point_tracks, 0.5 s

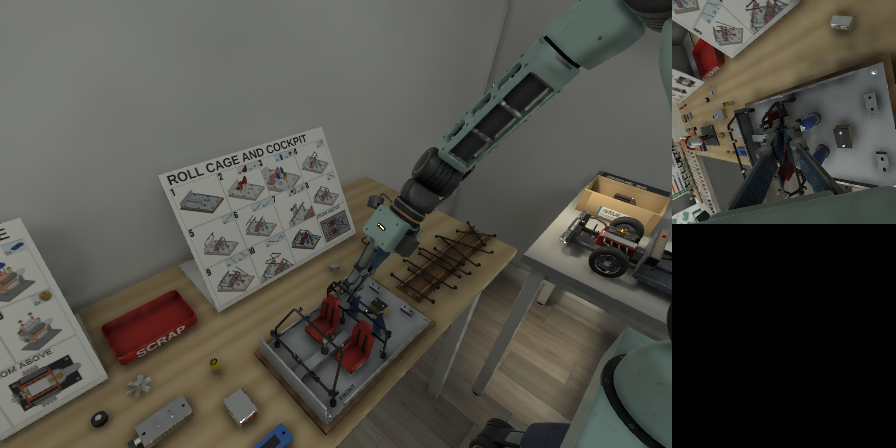R 23 131 687, -55 79 27, 58 13 81, 3. Base. Camera 596, 4 -81 -59
0: (382.5, 242.5, 0.655)
1: (343.4, 290.3, 0.677)
2: (349.9, 290.0, 0.696)
base: (0.000, 0.000, 0.000)

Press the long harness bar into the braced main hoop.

0: (382.1, 245.1, 0.658)
1: (343.6, 292.6, 0.682)
2: (349.3, 292.2, 0.698)
